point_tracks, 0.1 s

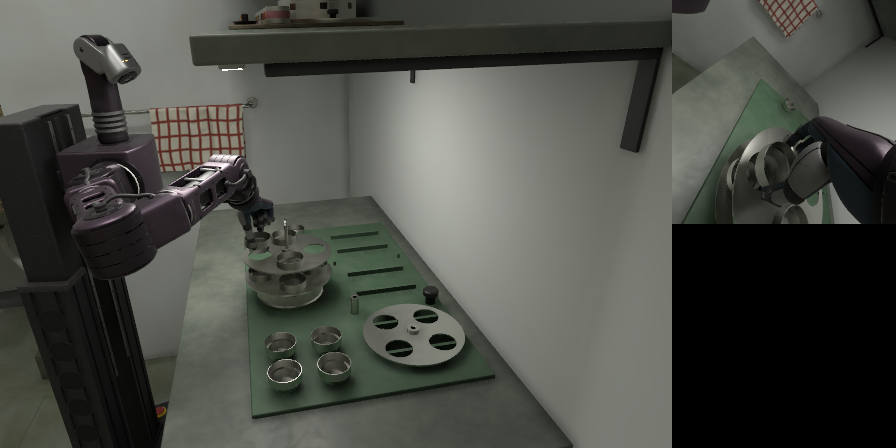R -169 30 997, 17 91 37, 11 -39 92, 34, tips 13 8 105, 12 71 105, 6 38 53, -9 35 47, -18 35 43. Base. Camera 1424, -3 -92 -39
0: (243.2, 184.3, 0.953)
1: (253.2, 242.4, 0.972)
2: (259.8, 231.9, 1.022)
3: (0.013, 0.008, 0.105)
4: (0.012, 0.071, 0.105)
5: (0.006, 0.038, 0.053)
6: (-0.009, 0.035, 0.047)
7: (-0.018, 0.035, 0.043)
base: (0.000, 0.000, 0.000)

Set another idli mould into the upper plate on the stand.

0: (243.2, 186.5, 0.955)
1: (254.3, 242.8, 0.982)
2: (259.0, 235.2, 1.017)
3: (0.013, 0.019, 0.104)
4: (0.014, 0.059, 0.105)
5: (0.006, 0.038, 0.052)
7: (-0.018, 0.034, 0.044)
